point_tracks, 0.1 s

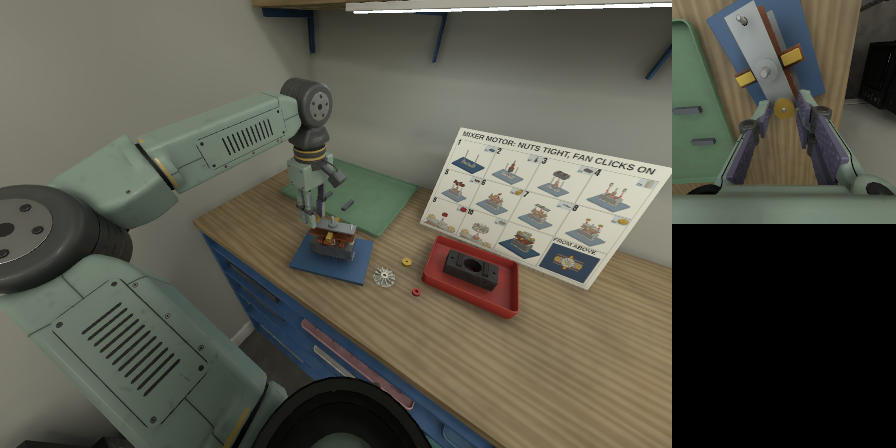R -52 -24 546, -1 74 67, -65 51 -57, 31. Base. Head 3 42. Camera 1349, 0 -74 -67
0: (310.2, 168.5, 0.466)
1: (320.7, 208.2, 0.561)
2: (306.0, 218.3, 0.532)
base: (0.000, 0.000, 0.000)
head: (0.052, 0.732)

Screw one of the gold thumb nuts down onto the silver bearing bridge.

0: (309.7, 168.5, 0.466)
1: (316.0, 206.5, 0.566)
2: (311.0, 219.7, 0.528)
